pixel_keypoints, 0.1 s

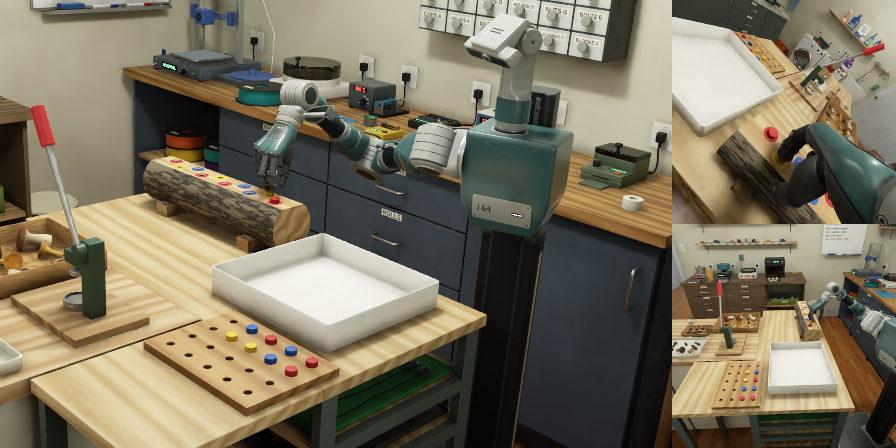R -140 -93 2152, -8 94 32, -48 25 -84, 33, tips 15 22 124, 23 70 124, 6 71 124, -10 40 66, -21 39 59. Base. Camera 800, 6 -94 -34

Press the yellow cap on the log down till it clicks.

R442378504448447507434457505t500500500i501502502m500502502r500500499l500500500 B500500500
